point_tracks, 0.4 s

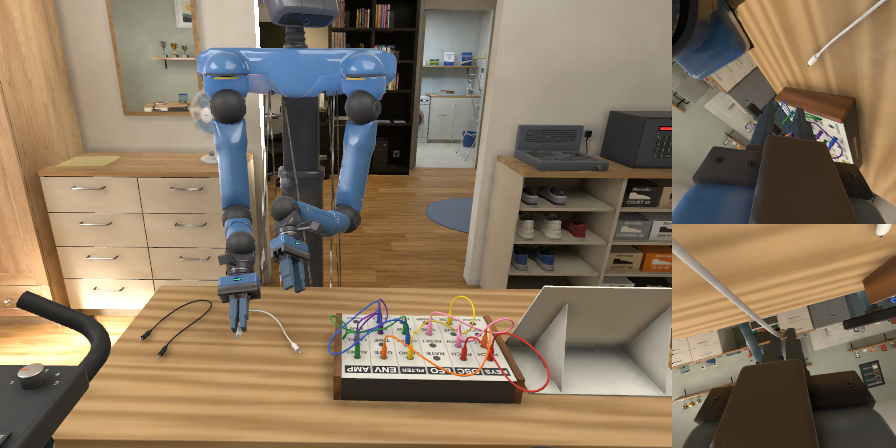R -224 234 1008, 11 80 -59, 99 -11 3, 10. L -103 151 1077, 17 85 -50, 63 30 72, 28. Base. Camera 1469, 1 -94 -35
0: (239.0, 278.8, 1.079)
1: (231.3, 325.1, 1.008)
2: (244.4, 323.5, 1.009)
10: (287.9, 241.9, 1.137)
11: (299.9, 286.2, 1.095)
12: (286.4, 282.3, 1.060)
base: (0.000, 0.000, 0.000)

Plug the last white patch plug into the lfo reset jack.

0: (221.9, 232.9, 1.077)
1: (224.2, 279.1, 1.026)
2: (231.8, 276.3, 1.023)
10: (268.8, 261.9, 1.145)
11: (292.4, 301.3, 1.110)
12: (276.8, 303.6, 1.077)
